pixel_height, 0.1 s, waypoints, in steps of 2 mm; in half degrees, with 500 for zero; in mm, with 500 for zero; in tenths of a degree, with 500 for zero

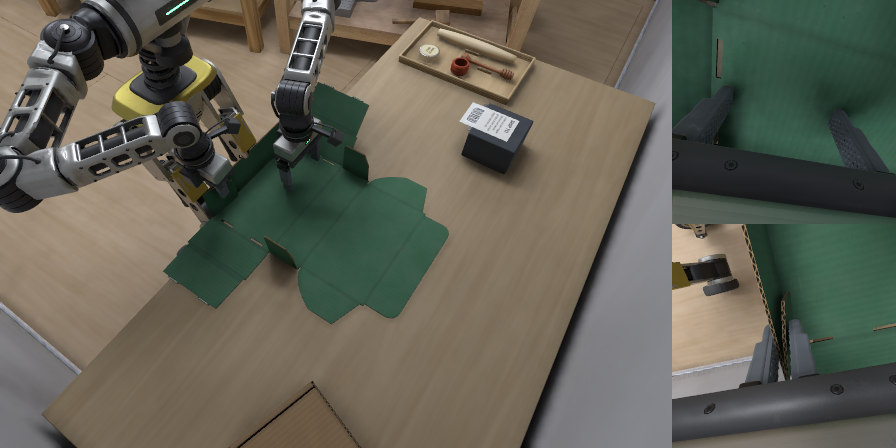R -246 741 563, 8 99 11, 83 -1 -56, 12. L -79 782 649, 0 100 0, -54 0 -84, 96. Base. Camera 1696, 0 84 54, 100 0 0

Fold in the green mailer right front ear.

R219188477501500500498 L301172451499500502501 B500500500
